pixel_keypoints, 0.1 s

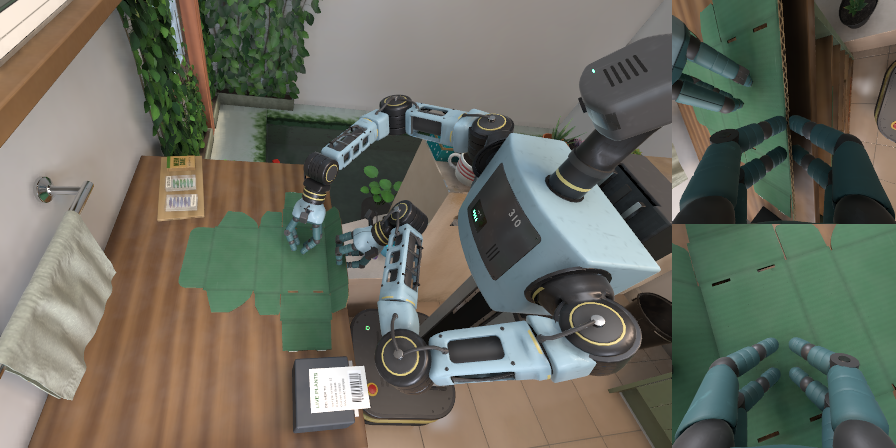R -97 57 870, -27 89 37, -95 -30 2, 10, tips 19 -13 131, 19 13 131, -19 13 131, -19 -12 130. L 11 88 842, -69 45 56, 72 45 53, 0, tips 19 11 127, 19 -4 125, -19 -4 124, -19 14 128. Base. Camera 743, 18 -62 -76

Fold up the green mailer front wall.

R475472506468533506461529506t500500500i500500500m500500500r500498501 L533514501506550503499547502t500480489i500527480m500525482r500464476 B500500500
